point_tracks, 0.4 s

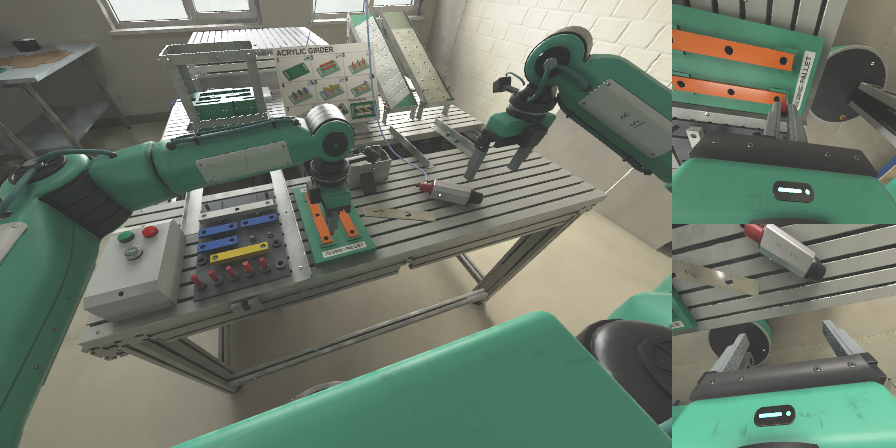R 349 -121 522, 1 67 74, 95 -22 20, 110. L -10 -4 531, 1 69 72, 31 69 -66, 10. Camera 483, 0 -68 -74
0: (523.3, 113.6, 0.433)
1: (467.1, 173.8, 0.509)
2: (515.1, 163.4, 0.534)
10: (329.2, 177.2, 0.444)
11: (332.5, 225.8, 0.521)
12: (328.5, 216.7, 0.541)

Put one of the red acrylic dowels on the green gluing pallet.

0: (523.4, 113.6, 0.433)
1: (467.1, 173.8, 0.509)
2: (515.1, 163.4, 0.534)
10: (353.5, 176.1, 0.472)
11: (352.6, 220.6, 0.553)
12: (349.7, 214.9, 0.566)
